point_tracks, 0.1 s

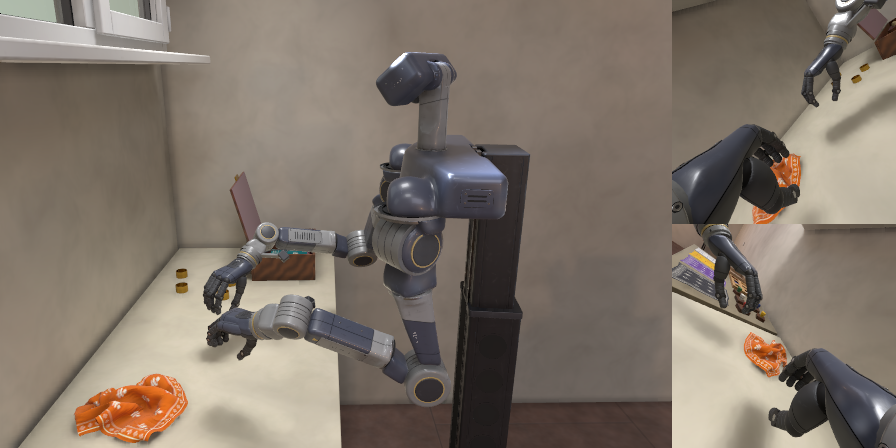R -293 224 1361, -22 97 -3, -52 -15 -84, 40, tips 14 20 125, 21 74 125, 4 74 125, -12 75 122, -28 77 109. L -231 274 1151, -36 79 51, 74 57 -37, 40, tips 15 -19 124, 21 -74 125, 4 -74 125, -12 -75 122, -27 -76 110. Base. Camera 1542, 0 -96 -29
0: (234.3, 263.5, 1.365)
1: (231.8, 308.0, 1.386)
2: (216.0, 307.8, 1.336)
3: (0.014, 0.020, 0.125)
4: (0.021, 0.074, 0.125)
5: (0.004, 0.074, 0.125)
6: (-0.012, 0.075, 0.122)
7: (-0.028, 0.077, 0.109)
10: (245.9, 307.7, 1.090)
11: (240.5, 354.3, 1.140)
12: (222.7, 336.7, 1.162)
13: (0.015, -0.019, 0.124)
14: (0.021, -0.074, 0.125)
15: (0.004, -0.074, 0.125)
16: (-0.012, -0.075, 0.122)
17: (-0.027, -0.076, 0.110)
base: (0.000, 0.000, 0.000)

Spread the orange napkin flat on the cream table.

0: (231.8, 270.4, 1.352)
1: (227.5, 315.5, 1.369)
2: (210.8, 314.3, 1.321)
3: (0.015, 0.020, 0.125)
5: (0.004, 0.075, 0.125)
10: (235.0, 322.3, 1.057)
11: (227.8, 369.2, 1.107)
12: (208.7, 350.9, 1.125)
15: (0.004, -0.075, 0.125)
